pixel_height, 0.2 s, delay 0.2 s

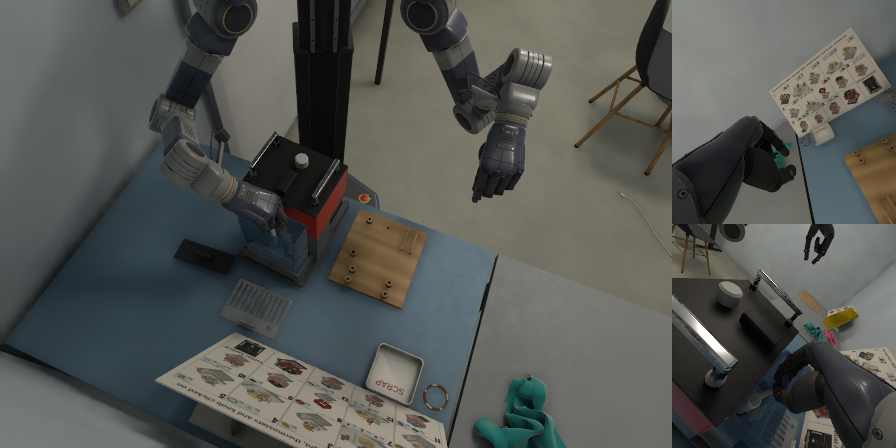R -115 856 474, 13 99 -1, 97 -13 -20, 8, tips 14 35 124, 24 56 125, 5 60 124, -10 43 56, -22 42 51. L 305 723 473, -8 96 -25, 26 26 93, 6, tips 15 -32 124, 16 -62 126, 7 -44 74, -10 -40 66, -21 -39 59. Base. Camera 1068, 3 88 48, 100 -4 0

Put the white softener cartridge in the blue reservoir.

R270221204500500500492t503519494i498490496m500491496r500500500l500500500 L476191345500500500499t500500500i500500500m500500500r500500500l500500500 B500500500
